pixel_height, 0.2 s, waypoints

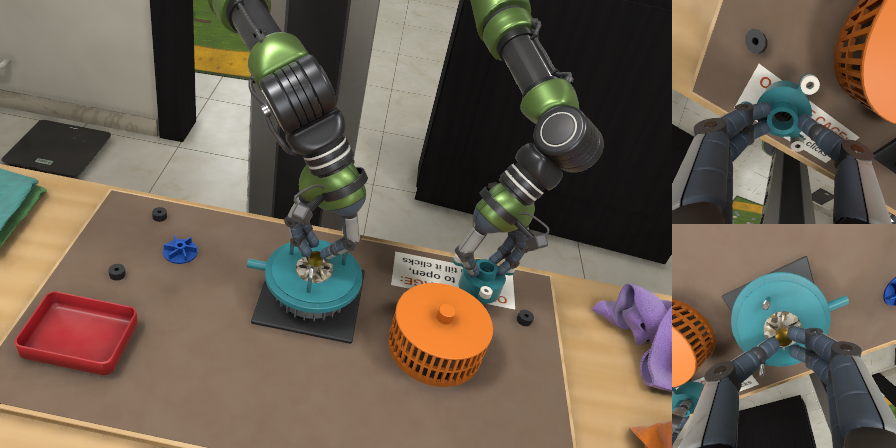R 49 621 666, -7 100 4, -90 -8 44, 9, tips 0 -14 145, 12 12 146, -12 13 147. L 316 669 709, 5 100 2, -93 5 -36, 26, tips 0 22 145, 12 -21 146, -12 -21 146. Base. Camera 740, 8 65 75, 99 -12 0

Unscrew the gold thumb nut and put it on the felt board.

R318248117499541499501t500500500i500500500m500500500 L486264071500500500485t500492498i500507498m500506498 B500500500
